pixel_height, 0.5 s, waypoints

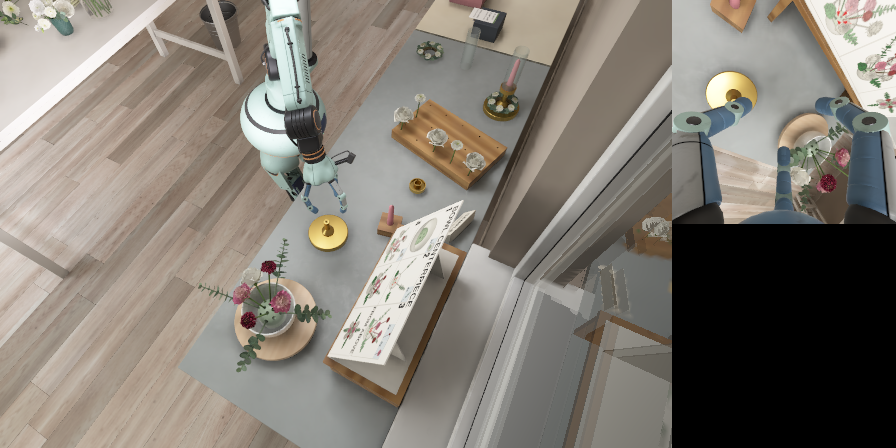R -79 972 626, 21 91 -36, -29 -30 -91, 80, tips 0 -48 146, 41 24 146, -41 24 147. Base. Camera 1236, -6 87 50, 100 7 0

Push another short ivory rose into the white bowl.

R393177255522483519501t500500500i501500500m499500500
